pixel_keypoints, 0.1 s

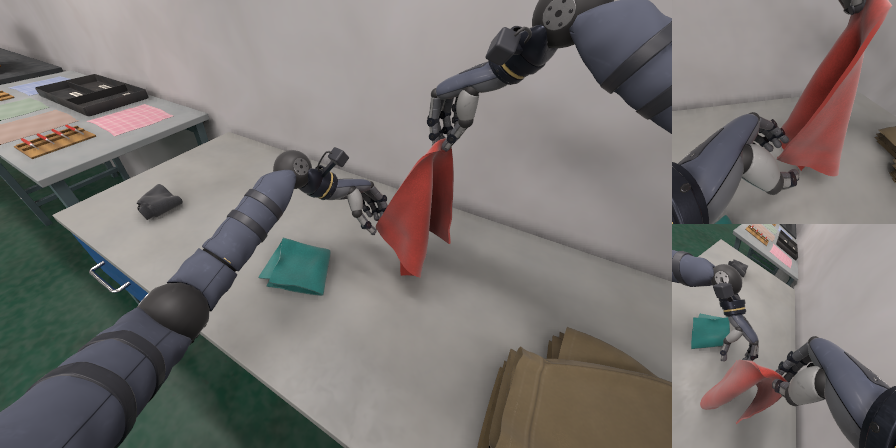R 191 -147 517, 0 74 67, -64 -51 57, 1, tips 18 39 124, 22 56 126, 4 54 125, -12 49 122, -28 51 109. L 94 -6 646, 55 81 21, -57 55 -61, 44, tips 15 -18 124, 21 -76 125, 4 -76 125, -13 -77 122, -28 -79 109. Base. Head 0 42. Camera 1388, 0 -74 -67

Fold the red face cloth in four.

R625264499610377502602373496t498513495i499491497m500496498r500500500l500500500 L515433502538512505550490499t500500500i500500500r500500500l500500500 B500500500
